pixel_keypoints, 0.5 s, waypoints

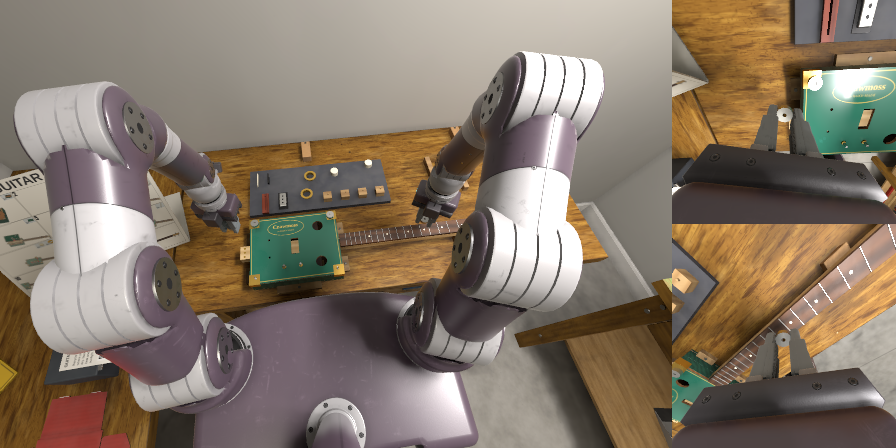R 235 -13 775, 0 48 88, 91 36 -19, 20. L -276 6 764, 0 48 88, 99 9 -5, 21. Base. Camera 788, 0 -48 -88

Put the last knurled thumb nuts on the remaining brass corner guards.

R601453500584489498591493502 L373466498395504500388504497 B500500500
